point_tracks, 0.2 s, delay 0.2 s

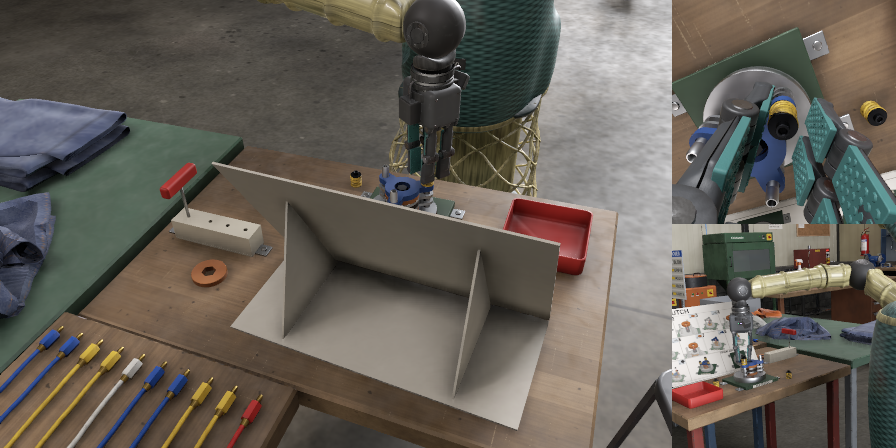R 152 -98 981, 6 78 62, 46 53 -71, 26. Camera 658, -7 -78 -62
0: (430.2, 97.1, 0.907)
1: (419.6, 157.3, 0.998)
2: (435.6, 170.3, 0.965)

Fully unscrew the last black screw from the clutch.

0: (429.2, 97.1, 0.907)
1: (430.5, 156.4, 0.998)
2: (423.3, 171.2, 0.965)
